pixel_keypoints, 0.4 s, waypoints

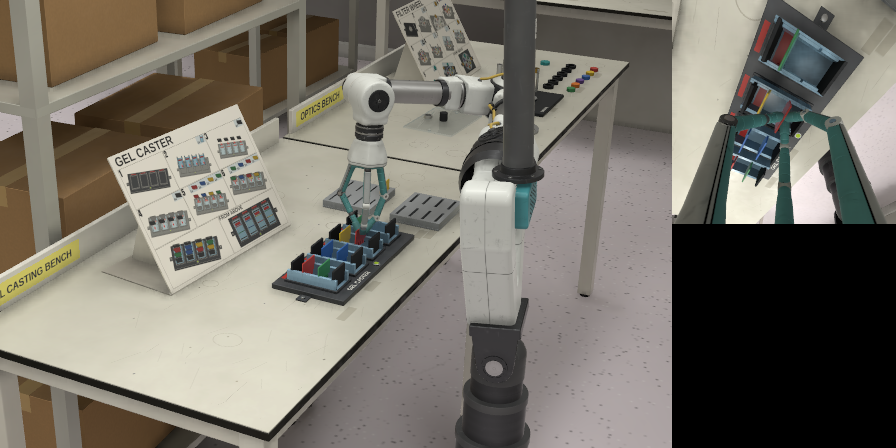R 56 12 2397, -6 94 33, 88 21 -42, 0, tips 0 -7 198, 4 3 198, -4 3 198. Base. Camera 1953, 1 -91 -41

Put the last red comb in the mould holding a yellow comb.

R526437498512510505536519498t500525489i469481482m530481482 B500500500
